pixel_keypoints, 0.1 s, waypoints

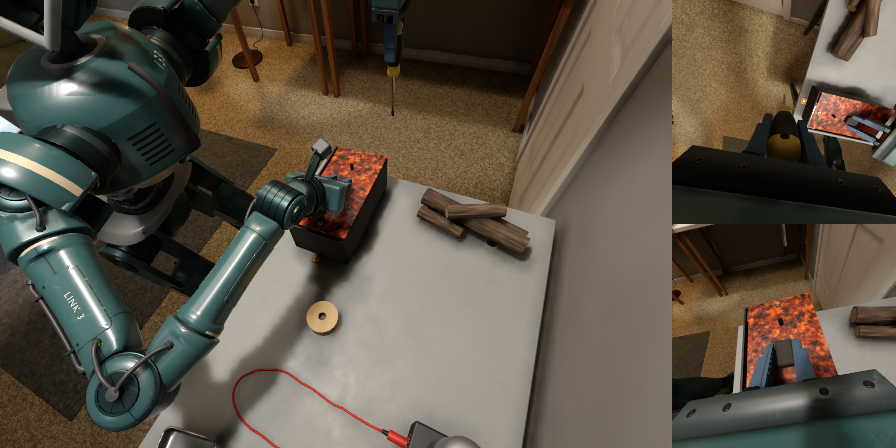R 8 -86 674, 44 -27 86, 89 26 -37, 23. L 111 -334 629, 11 55 83, -42 78 -47, 32. Base. Camera 628, -11 -56 -82

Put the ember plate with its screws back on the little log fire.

R474456509499437501507440514 L560136500554243512558235488 B500500500
